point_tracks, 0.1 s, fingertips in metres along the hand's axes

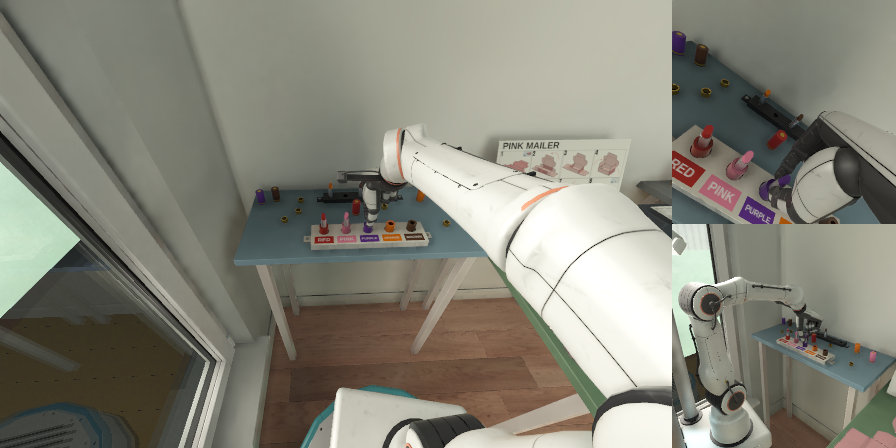R 95 -20 685, -1 74 67, -4 -67 74, 1, tips 22 49 176, 23 78 178, 10 64 89, -15 61 79, -31 60 72. Base. Camera 515, 0 -74 -67
0: (373.1, 179.6, 0.604)
1: (368.8, 218.3, 0.677)
2: (367.8, 213.5, 0.693)
3 thumb: (0.022, 0.049, 0.176)
4 index: (0.023, 0.078, 0.178)
5 middle: (0.010, 0.064, 0.089)
6 ring: (-0.015, 0.061, 0.079)
7 little: (-0.031, 0.060, 0.072)
base: (0.000, 0.000, 0.000)

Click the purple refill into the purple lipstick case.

0: (372.7, 182.8, 0.610)
1: (368.5, 220.8, 0.683)
2: (367.5, 216.2, 0.697)
3 thumb: (0.024, 0.066, 0.170)
4 index: (0.026, 0.060, 0.171)
5 middle: (0.009, 0.064, 0.089)
6 ring: (-0.015, 0.062, 0.079)
7 little: (-0.030, 0.059, 0.072)
